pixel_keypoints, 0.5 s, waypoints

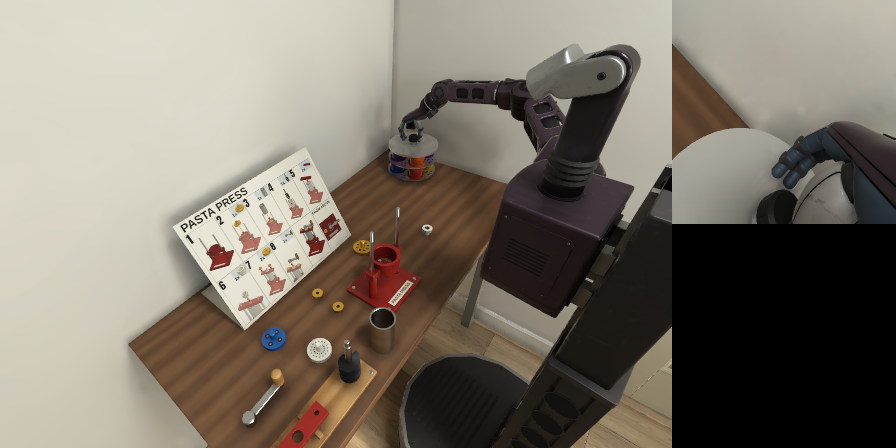R 267 -308 1245, 8 75 65, -84 -30 45, 39, tips 8 10 105, 20 62 105, 5 62 105, -8 34 56, -18 33 50. Base. Camera 739, -8 -75 -65

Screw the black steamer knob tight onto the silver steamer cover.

R581317512586368514572363510t505506500i500500500m500500500r500500499l500500500 B500500501
